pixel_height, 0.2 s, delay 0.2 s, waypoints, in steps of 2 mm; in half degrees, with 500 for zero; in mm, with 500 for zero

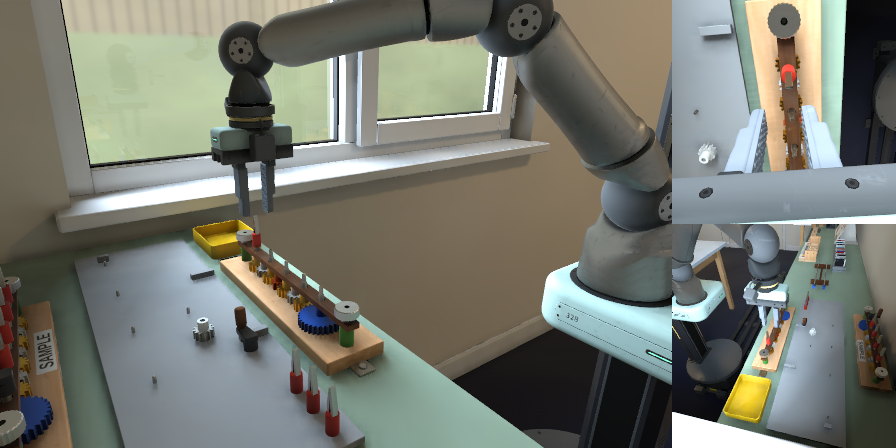R -123 208 679, 0 100 0, 83 0 55, 28. Camera 1143, 0 33 94, 100 0 0

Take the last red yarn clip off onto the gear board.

R255229444501500500500
